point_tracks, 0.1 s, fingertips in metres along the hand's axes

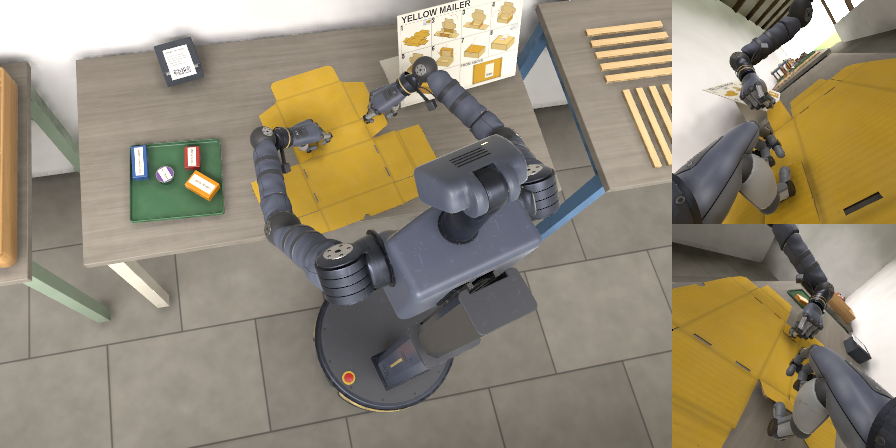R 130 -321 1705, -17 37 91, -91 31 -29, 26, tips 16 17 106, 17 73 107, 6 44 71, -10 40 63, -21 39 57. L -48 -243 1708, 32 16 93, -86 46 22, 5, tips 17 -33 106, 18 -62 108, 6 -43 71, -10 -39 64, -21 -39 58. Base. Camera 1534, 6 -35 -94
0: (386.9, 96.8, 1.595)
1: (383.6, 117.5, 1.712)
2: (370.5, 121.2, 1.698)
3 thumb: (0.016, 0.017, 0.106)
4 index: (0.017, 0.073, 0.107)
5 middle: (0.006, 0.044, 0.071)
6 ring: (-0.010, 0.040, 0.063)
7 little: (-0.021, 0.039, 0.057)
10: (305.2, 132.7, 1.597)
11: (316.1, 146.8, 1.711)
12: (323.0, 142.9, 1.706)
13 thumb: (0.017, -0.033, 0.106)
14 index: (0.018, -0.062, 0.108)
15 middle: (0.006, -0.043, 0.071)
16 ring: (-0.010, -0.039, 0.064)
17 little: (-0.021, -0.039, 0.058)
base: (0.000, 0.000, 0.000)

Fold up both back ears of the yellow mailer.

0: (381.2, 97.5, 1.589)
1: (376.5, 119.2, 1.703)
2: (363.9, 122.5, 1.688)
3 thumb: (0.016, 0.019, 0.106)
4 index: (0.017, 0.071, 0.107)
5 middle: (0.006, 0.044, 0.074)
6 ring: (-0.010, 0.040, 0.066)
7 little: (-0.021, 0.039, 0.059)
10: (304.8, 133.6, 1.603)
11: (315.8, 147.9, 1.717)
12: (323.3, 143.6, 1.711)
13 thumb: (0.018, -0.029, 0.107)
14 index: (0.018, -0.063, 0.108)
15 middle: (0.006, -0.043, 0.073)
16 ring: (-0.010, -0.039, 0.065)
17 little: (-0.021, -0.038, 0.058)
base: (0.000, 0.000, 0.001)
